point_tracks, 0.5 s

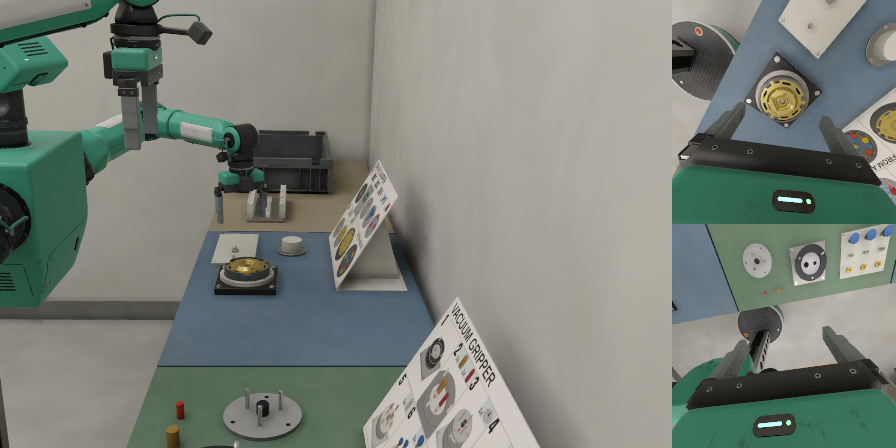R -280 -132 999, -3 95 31, 5 31 -95, 110. L -251 -22 1839, -3 95 31, 86 -13 49, 110. Base. Camera 743, 3 -95 -31
0: (136.7, 46.3, 0.962)
1: (150.3, 123.8, 1.061)
2: (131.1, 140.8, 0.937)
10: (240.2, 170.7, 1.802)
11: (263.0, 211.6, 1.871)
12: (217.7, 217.8, 1.807)
base: (0.000, 0.000, 0.000)

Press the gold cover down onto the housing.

done
